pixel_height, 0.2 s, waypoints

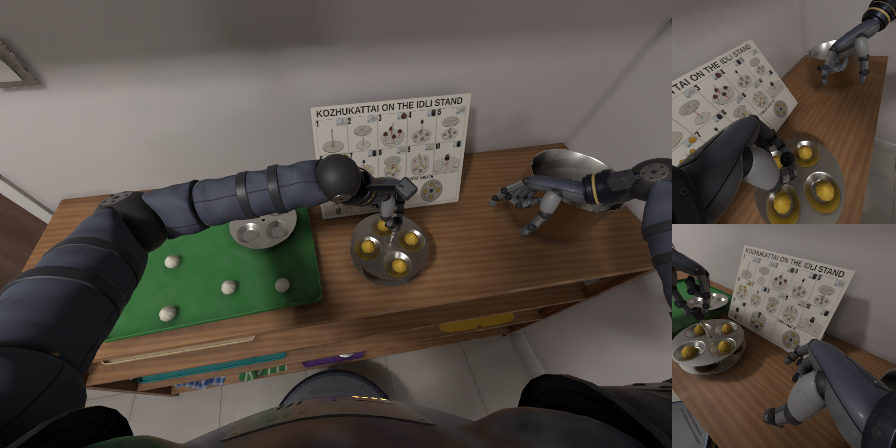R 393 489 366, -45 87 -21, -43 0 90, 52, tips 15 1 125, 15 92 126, 6 44 74, -10 40 66, -21 39 60. L 132 473 341, 34 92 -19, -50 0 -87, 10, tips 16 -28 124, 16 -60 126, 7 -45 62, -10 -43 56, -22 -42 50. Base. Head -3 55. Camera 641, 0 82 57, 100 0 0

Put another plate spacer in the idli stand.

R508215153500500500501t500500500m500500500r500500500l500500500 L395223154500500500490t501487497i502512496m500500500r500500500l501501501 B500500500
